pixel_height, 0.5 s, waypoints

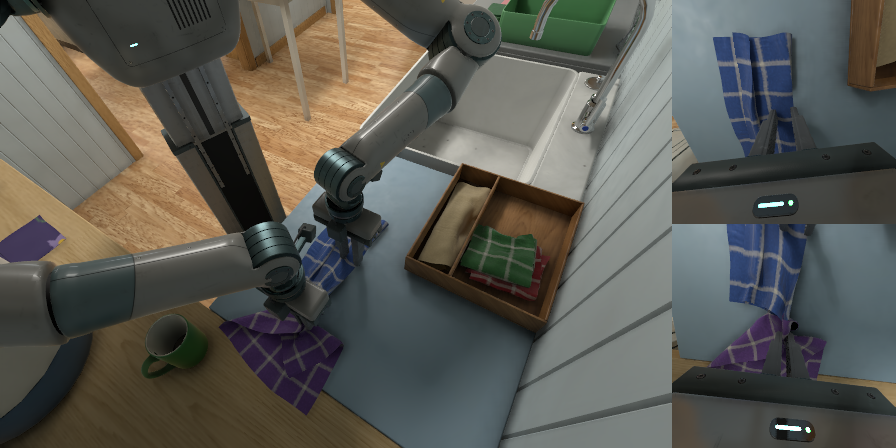R -127 638 236, 1 100 1, 83 -1 -55, 8. L -36 655 386, -1 100 -1, 83 0 -55, 25. Base. Camera 669, -9 81 59, 99 11 0

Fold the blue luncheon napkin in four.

R303323031499500501492 L351256005501500499501 B500500500
